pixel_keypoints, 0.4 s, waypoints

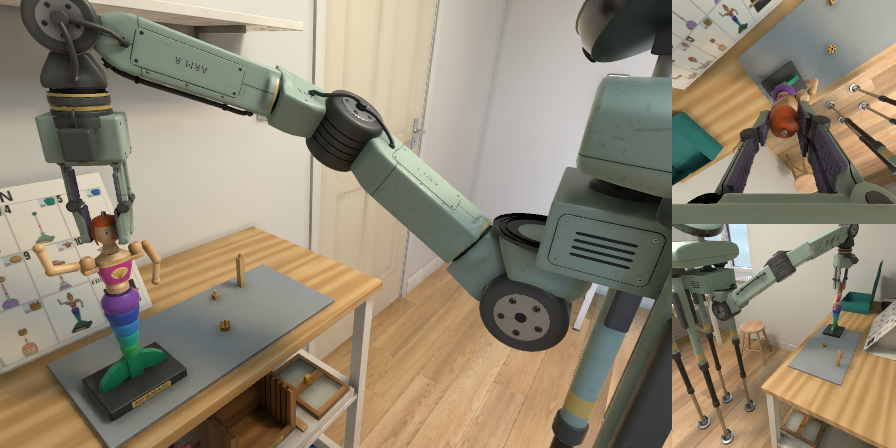R -309 4 519, -5 92 39, 96 -7 28, 34. Base. Camera 498, 5 -92 -39

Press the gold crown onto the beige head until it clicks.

R253368500242506496298500504 B500500500
